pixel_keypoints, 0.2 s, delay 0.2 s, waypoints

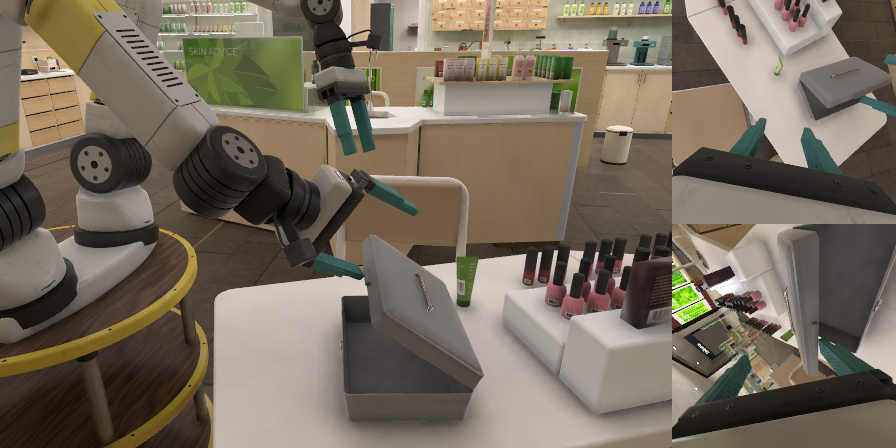R 61 22 677, 70 29 65, -59 75 30, 110. L 44 -146 912, 26 96 7, -55 21 -81, 58. Camera 484, -1 -93 -37

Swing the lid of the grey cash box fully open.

R535423467623419472559525472 L532348536541436515567430503
